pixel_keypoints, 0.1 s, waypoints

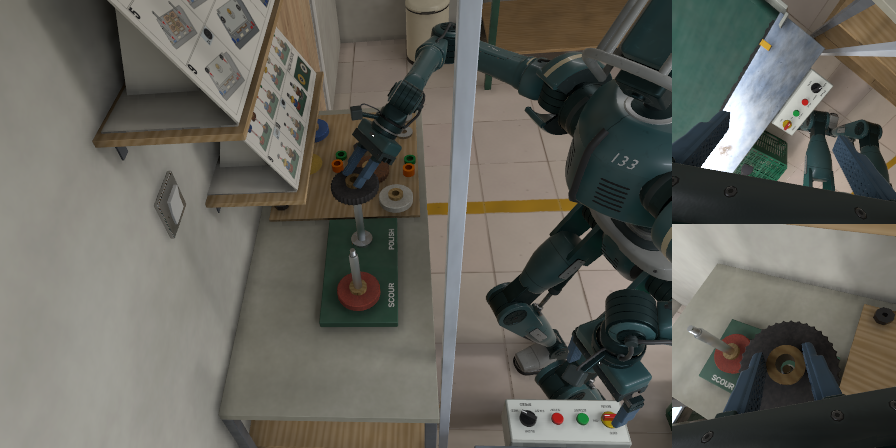R 40 -108 1268, -52 78 35, -49 -60 63, 39. L 423 265 908, 12 67 74, -31 -68 67, 110. Base. Camera 1906, -12 -67 -74

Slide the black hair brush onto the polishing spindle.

R545364499519434509514427489 L775686500 B500500500
